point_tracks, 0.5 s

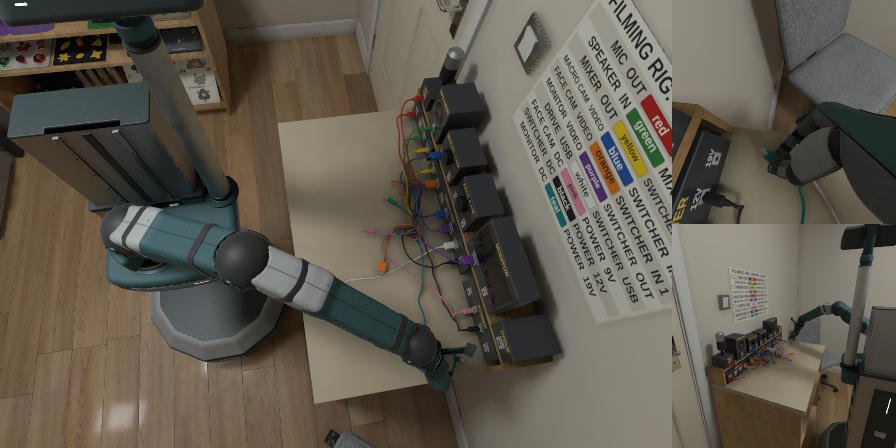R 274 319 913, 55 -11 83, -4 99 16, 0, tips 15 36 124, 16 56 126, 6 45 63. Base. Camera 996, 4 -38 -92
0: (433.9, 381.3, 0.814)
1: (451.5, 354.4, 0.912)
2: (450.8, 362.3, 0.915)
3: (0.015, 0.036, 0.124)
4: (0.016, 0.056, 0.126)
5: (0.006, 0.045, 0.063)
base: (0.000, 0.000, 0.000)

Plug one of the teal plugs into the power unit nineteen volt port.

0: (433.3, 364.8, 0.820)
1: (437.5, 344.1, 0.934)
2: (442.1, 351.7, 0.930)
3: (0.018, 0.061, 0.114)
4: (0.021, 0.031, 0.114)
